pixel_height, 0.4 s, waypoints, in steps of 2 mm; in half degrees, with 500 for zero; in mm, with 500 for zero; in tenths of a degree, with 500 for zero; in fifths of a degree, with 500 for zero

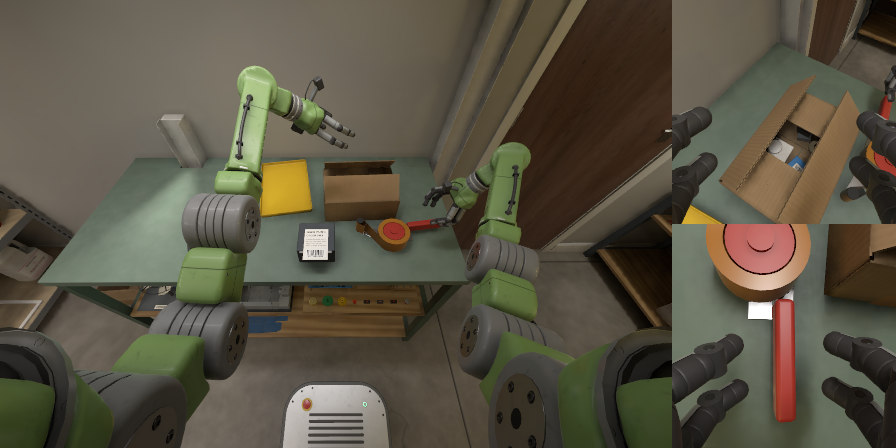R 322 618 524, -45 89 8, -16 -17 97, 54, tips 19 -35 147, 18 35 147, -18 36 146, -18 -35 146. L -1 396 652, 66 62 43, 54 0 -84, 100, tips 18 58 146, 18 -58 147, -18 -58 147, -18 58 147. Base. Head 0 52. Camera 1587, 0 79 61, 100 0 0

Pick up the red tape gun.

R430214479501500500498t500502500i500498500m500497500r500502500 L335129596500500500501t500500500i500500500m500500500r500500500 B500500500 E499500
